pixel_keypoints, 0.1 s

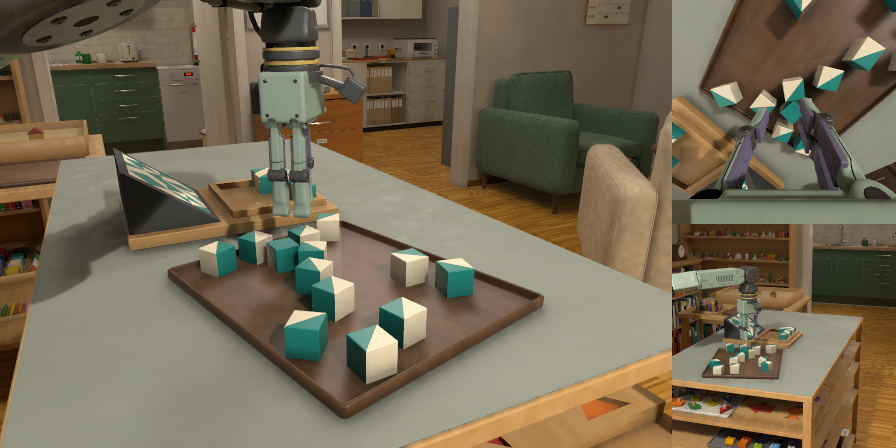R -46 -35 643, 2 94 34, -24 33 -91, 40. Base. Camera 272, -2 -94 -33

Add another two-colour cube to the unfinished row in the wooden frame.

R466331440480477443460501441 B500500500
